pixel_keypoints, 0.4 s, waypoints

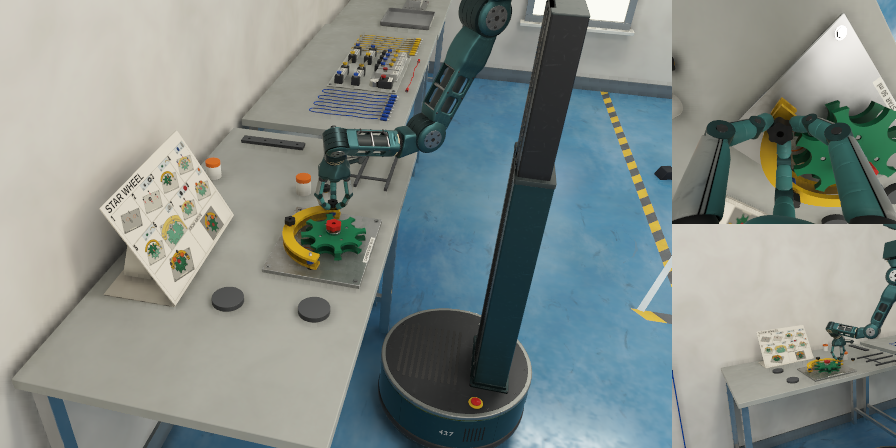R -7 -61 1851, -2 83 56, 3 56 -83, 23, tips 0 -23 153, 14 8 152, -17 10 152. Base. Camera 1053, 2 -83 -56

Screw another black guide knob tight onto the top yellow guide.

R496411501495459503496473499t500499500i501500500m499500500 B500500500
